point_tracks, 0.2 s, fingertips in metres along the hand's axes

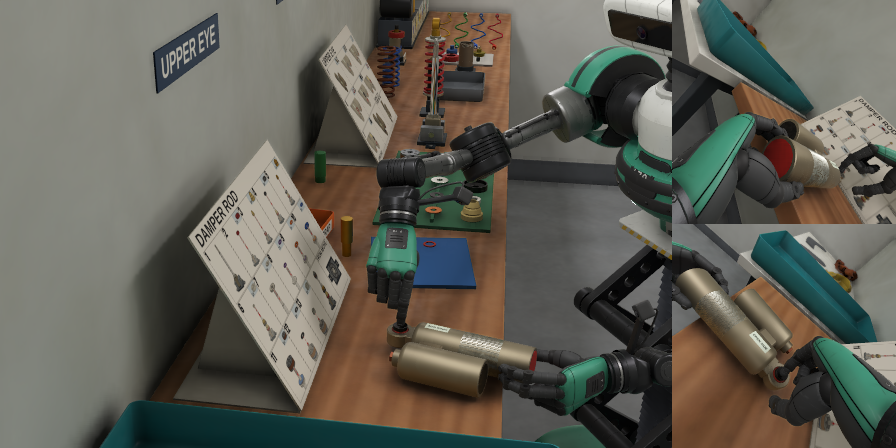R 106 138 1451, 0 92 39, -14 39 -91, 18, tips 15 25 124, 15 71 127, 7 44 74, -10 40 66, -22 39 59. L 267 213 1369, -90 -14 41, 43 -36 83, 49, tips 16 -12 125, 25 -76 125, 8 -75 126, -10 -43 56, -22 -42 51. Base. Camera 767, 0 -92 -40
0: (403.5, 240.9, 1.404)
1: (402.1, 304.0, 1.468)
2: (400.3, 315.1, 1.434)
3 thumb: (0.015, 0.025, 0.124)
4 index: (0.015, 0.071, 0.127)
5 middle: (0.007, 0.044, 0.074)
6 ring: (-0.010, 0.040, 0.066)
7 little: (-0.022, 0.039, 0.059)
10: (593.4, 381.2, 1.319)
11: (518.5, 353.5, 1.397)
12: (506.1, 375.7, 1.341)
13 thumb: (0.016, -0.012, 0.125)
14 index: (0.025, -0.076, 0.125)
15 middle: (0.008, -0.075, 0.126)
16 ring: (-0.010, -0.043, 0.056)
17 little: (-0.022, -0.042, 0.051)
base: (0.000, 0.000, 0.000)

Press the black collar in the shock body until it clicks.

0: (404.2, 232.5, 1.395)
1: (402.8, 295.7, 1.461)
2: (401.0, 307.5, 1.425)
4 index: (0.014, 0.075, 0.127)
5 middle: (0.006, 0.044, 0.074)
7 little: (-0.021, 0.039, 0.059)
10: (592.1, 381.5, 1.320)
11: (516.5, 355.8, 1.393)
12: (506.3, 373.0, 1.349)
13 thumb: (0.017, -0.056, 0.112)
14 index: (0.021, -0.053, 0.119)
15 middle: (0.007, -0.057, 0.120)
17 little: (-0.021, -0.041, 0.052)
